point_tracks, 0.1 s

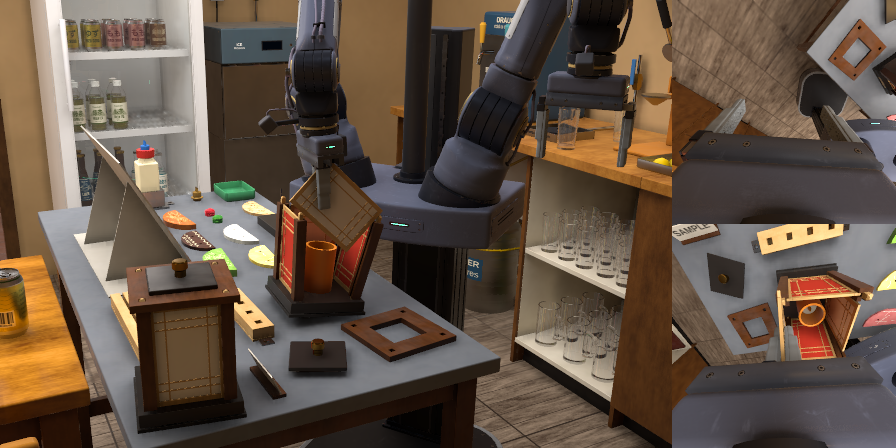R -23 -39 1298, 5 95 30, -35 -27 90, 3. L 376 -108 1146, -1 95 31, -88 -15 46, 110. Base. Camera 584, 1 -95 -31
0: (317.8, 132.4, 1.262)
1: (324.0, 202.0, 1.288)
2: (319.6, 198.8, 1.308)
10: (588.3, 73.9, 1.109)
11: (537.3, 148.3, 1.176)
12: (624.1, 157.7, 1.116)
base: (0.000, 0.000, 0.000)

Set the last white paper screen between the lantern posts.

0: (320.1, 134.7, 1.265)
1: (326.1, 203.8, 1.292)
2: (322.1, 201.0, 1.310)
10: (588.4, 74.0, 1.109)
11: (537.4, 148.4, 1.176)
12: (624.2, 157.8, 1.116)
